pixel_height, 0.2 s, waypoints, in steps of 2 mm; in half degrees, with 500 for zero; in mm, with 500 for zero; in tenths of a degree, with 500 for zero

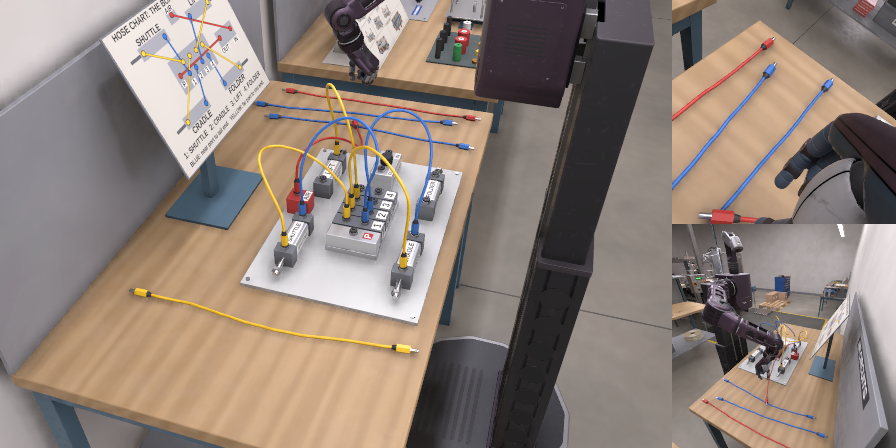R 59 818 1579, -23 93 28, 93 29 -21, 14, tips 13 20 104, 13 58 105, 5 36 63, -8 34 56, -18 32 50. Base. Camera 1839, 0 64 77, 100 1 0

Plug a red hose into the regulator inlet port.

R359089496514475484500t500500500i500501500m500500500r500500499l500500500 B500500500
